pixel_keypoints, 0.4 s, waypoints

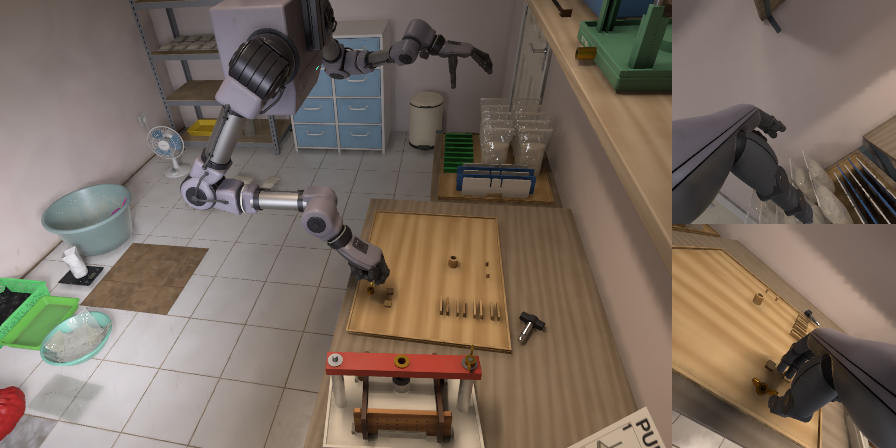R 82 135 1135, 8 79 60, 97 7 -22, 34, tips 15 23 124, 23 71 126, 5 71 126, -11 40 66, -27 38 59. L 434 -470 1422, 49 74 46, -84 28 46, 96, tips 15 12 123, 26 -105 124, 5 -106 125, -16 -106 122, -40 -102 103. Base. Camera 872, -8 -79 -61

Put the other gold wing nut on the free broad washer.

R532542532522592531545595530t500500500i500500500r500500500l500500499 L619229500t500500500 B500500500
